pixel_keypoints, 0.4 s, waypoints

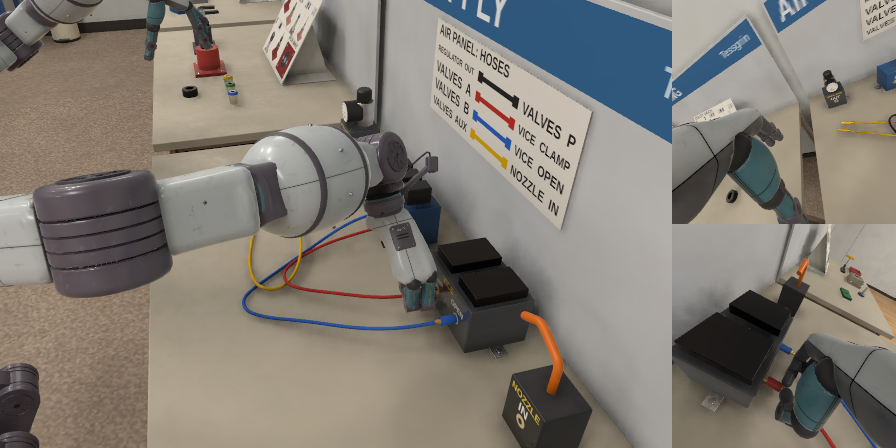R 133 125 961, 10 69 71, 26 67 -69, 0, tips 24 45 132, 28 68 134, 9 54 88. L -377 -421 1330, 2 83 56, -80 35 -49, 119, tips 21 14 152, 30 -130 154, 6 -130 154. Base. Camera 678, -1 -83 -56

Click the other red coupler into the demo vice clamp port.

R581536503t501505499i501497500m500500498 L333157500 B500500500
